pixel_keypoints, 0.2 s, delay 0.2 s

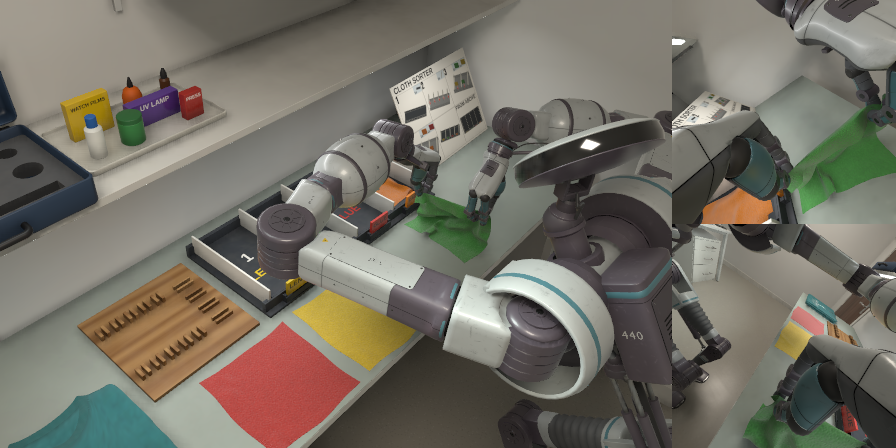R 375 -14 1614, -3 78 62, -66 45 -60, 0, tips 21 40 152, 30 57 153, 6 55 152. L 235 -94 1708, 3 74 67, -67 51 -54, 0, tips 18 -52 151, 30 -64 154, 6 -61 154. Base. Camera 1131, 2 -78 -63

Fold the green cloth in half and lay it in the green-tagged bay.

R658411489652467491648472491t503520493i499487494m501496498 L592375489588430492592424491t506480492i499515493m500505497 B500500500
